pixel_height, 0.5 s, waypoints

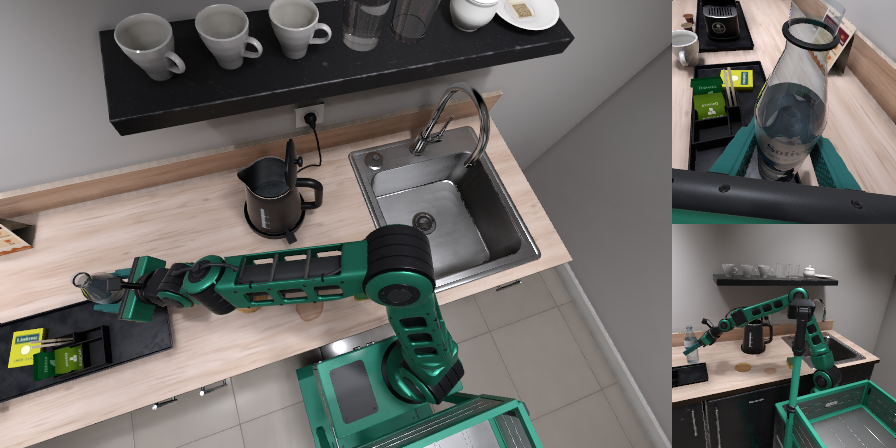R -443 838 149, -80 60 5, 6 0 100, 60. Camera 970, 9 92 37, 100 -10 0

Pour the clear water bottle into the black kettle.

R114274157497526510494
